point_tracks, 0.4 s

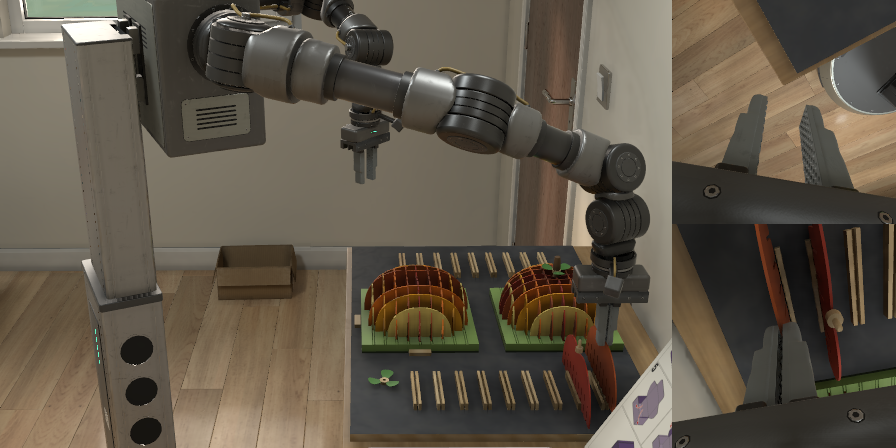R 437 184 1524, 2 92 39, -100 1 2, 1. L 65 -106 2071, 1 92 39, -69 29 -66, 26. Base. Camera 888, -2 -92 -39
0: (610.8, 269.3, 1.477)
1: (610.1, 335.8, 1.523)
2: (596.9, 335.8, 1.524)
10: (364.4, 122.7, 2.025)
11: (357.5, 177.6, 2.056)
12: (371.5, 172.3, 2.086)
base: (0.000, 0.000, 0.000)

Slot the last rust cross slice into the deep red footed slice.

0: (597.2, 212.6, 1.461)
1: (596.6, 281.2, 1.508)
2: (584.4, 282.0, 1.506)
10: (364.1, 122.6, 2.025)
11: (357.2, 177.5, 2.056)
12: (371.2, 172.2, 2.086)
